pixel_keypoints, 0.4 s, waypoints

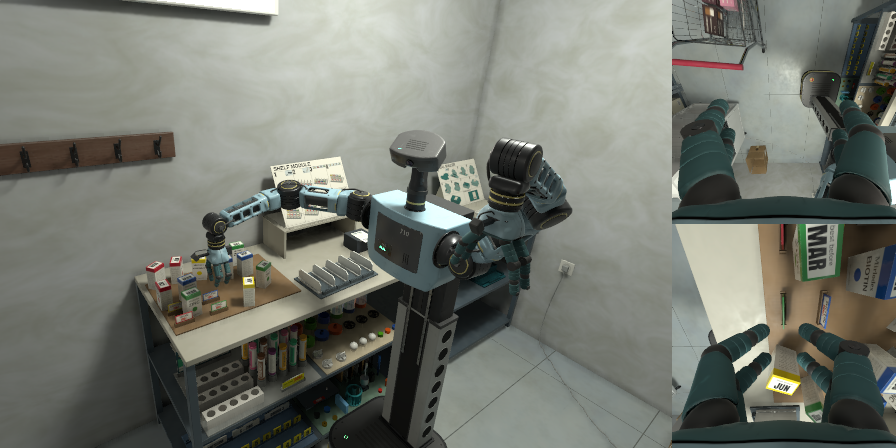R -427 201 1502, -6 91 41, -61 -35 71, 29, tips 19 -22 131, 19 23 131, -19 23 131, -19 -23 131. L 297 90 801, -6 91 41, -61 -36 71, 112, tips 19 66 131, 19 -66 131, -19 -66 131, -19 66 131. Base. Camera 969, 6 -91 -40

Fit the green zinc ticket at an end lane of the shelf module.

R382536501387585498380574503t500500500i500500500m500500500r500500500 L665481502624545502683589502 B509499500
